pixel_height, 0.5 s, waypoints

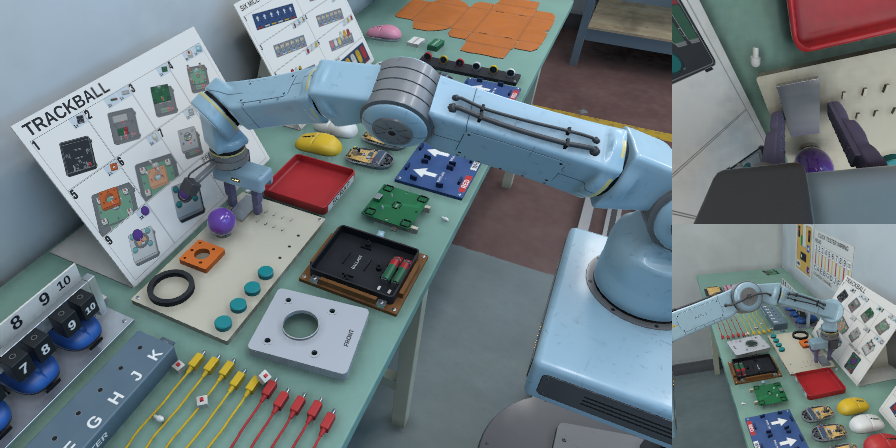R -189 654 840, 0 100 0, 90 0 -44, 44. Camera 680, 0 65 76, 100 0 0

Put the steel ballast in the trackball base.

R234199026500500500484
